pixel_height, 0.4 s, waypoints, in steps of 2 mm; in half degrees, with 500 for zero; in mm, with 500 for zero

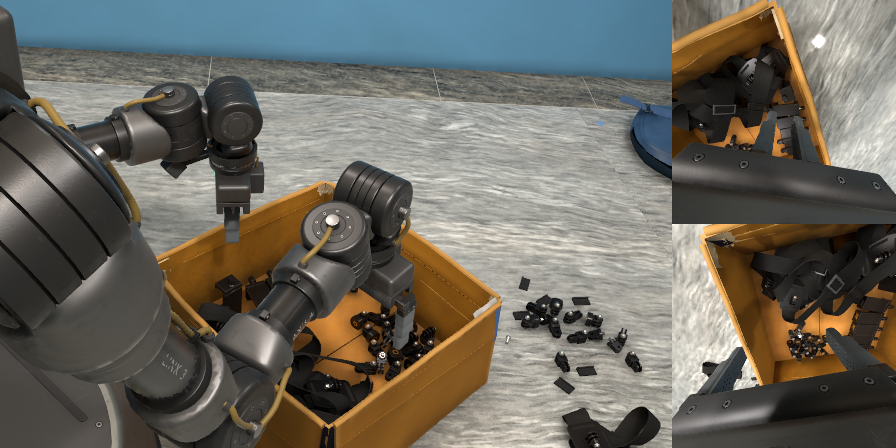R 111 841 819, 7 99 7, -74 0 68, 110. L -83 866 1005, 0 100 0, -12 0 99, 21. Camera 1064, 5 64 76, 100 -8 0

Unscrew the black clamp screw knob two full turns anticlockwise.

R364316109 L231230096
